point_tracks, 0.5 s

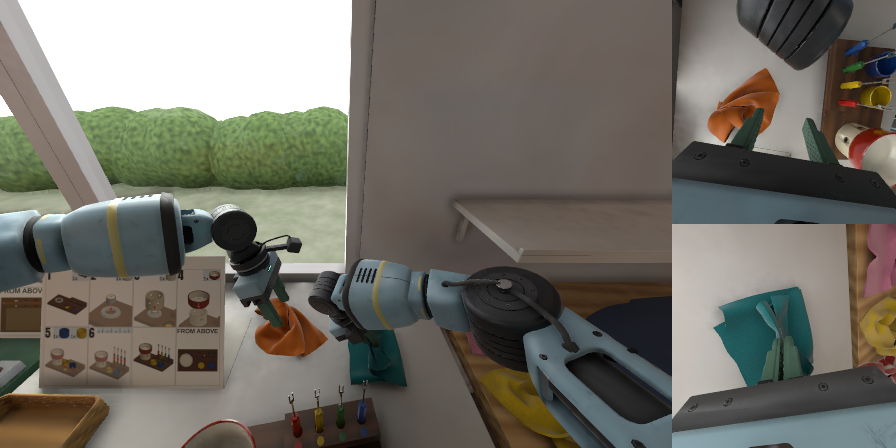R 94 299 570, 53 73 43, 85 -44 -29, 3. L -120 181 480, 29 85 45, -1 47 -88, 55. Base. Head 0 29. Camera 578, 0 -88 -48
0: (348.3, 314.5, 0.519)
1: (367.9, 341.9, 0.574)
2: (375.9, 339.3, 0.567)
10: (253.7, 264.5, 0.426)
11: (274.6, 322.4, 0.447)
12: (282.7, 294.2, 0.513)
base: (0.000, 0.000, 0.000)
head: (0.000, 0.498)

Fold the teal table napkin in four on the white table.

0: (349.7, 307.4, 0.507)
1: (361.9, 338.4, 0.568)
2: (383.0, 332.0, 0.552)
10: (253.7, 264.6, 0.426)
11: (274.5, 322.4, 0.447)
12: (282.7, 294.2, 0.513)
head: (-0.002, 0.500)
